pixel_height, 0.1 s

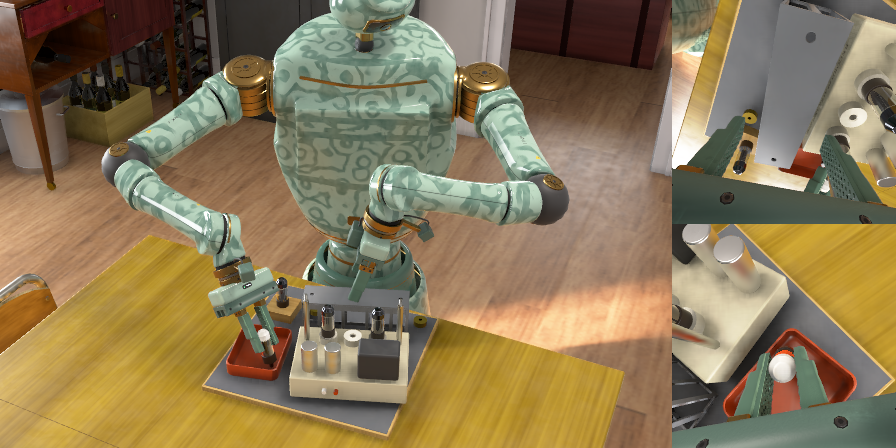R -131 972 1159, 39 81 -44, -76 1 -65, 21. L 34 906 1252, -31 95 3, -10 0 -99, 76. Base. Camera 1042, 0 53 85, 100 0 0

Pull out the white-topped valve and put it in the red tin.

R261343058502500502498 L356280136 B500500500
